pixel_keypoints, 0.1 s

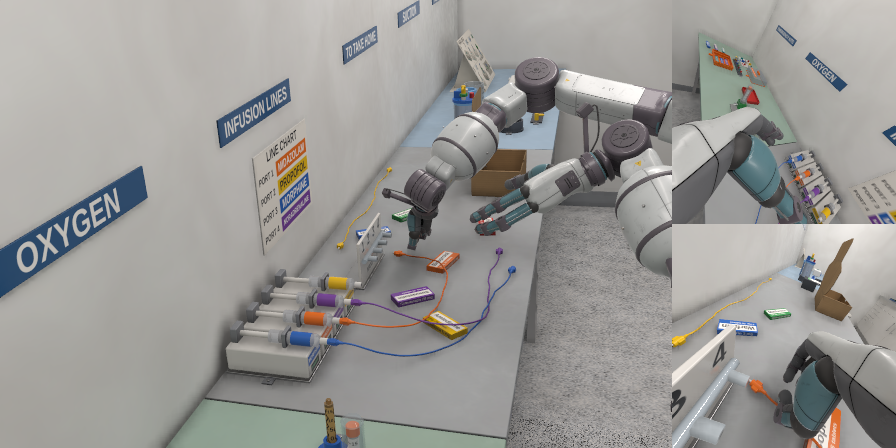R 222 61 2117, -12 89 44, 36 -37 85, 5, tips 24 40 133, 26 77 136, 9 55 93. L 307 -43 1440, -64 23 73, 56 -51 65, 119, tips 21 13 152, 30 -130 154, 6 -130 154. Base. Camera 907, -7 -92 -38

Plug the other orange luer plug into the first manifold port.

R586472502578532503579529500t500500500i500500500m500500500 L712442500674441500643494500 B500500500
